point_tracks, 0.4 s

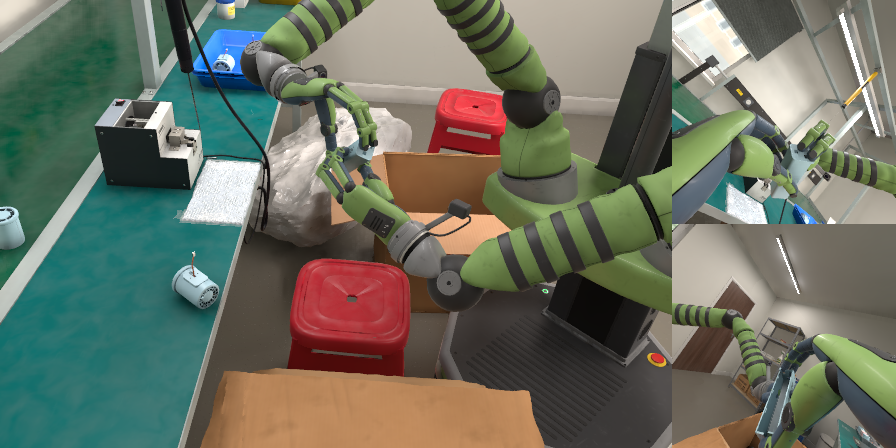R 26 -110 956, 44 89 -8, 38 -26 -89, 91, tips 15 -12 143, 23 94 143, 6 94 143. L 31 -98 948, -17 -65 74, 90 19 38, 24, tips 12 -23 148, 23 -62 143, 6 -63 144. Camera 749, 4 -80 -60
0: (317.8, 84.7, 0.965)
1: (337.8, 164.6, 1.005)
2: (366.8, 138.4, 0.906)
3: (0.015, -0.012, 0.143)
4: (0.023, 0.094, 0.143)
5: (0.006, 0.094, 0.143)
10: (372.2, 208.9, 0.859)
11: (367.8, 163.0, 0.957)
12: (342.2, 156.5, 0.940)
13: (0.012, -0.023, 0.148)
14: (0.023, -0.062, 0.143)
15: (0.006, -0.063, 0.144)

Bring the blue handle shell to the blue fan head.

0: (319.0, 85.7, 0.964)
1: (338.6, 165.9, 1.006)
2: (369.0, 139.4, 0.905)
3: (0.015, -0.014, 0.143)
4: (0.023, 0.095, 0.144)
5: (0.006, 0.095, 0.143)
10: (371.4, 207.7, 0.859)
11: (362.8, 161.0, 0.954)
12: (346.2, 156.8, 0.943)
13: (0.017, -0.047, 0.146)
14: (0.021, -0.043, 0.135)
15: (0.005, -0.051, 0.138)
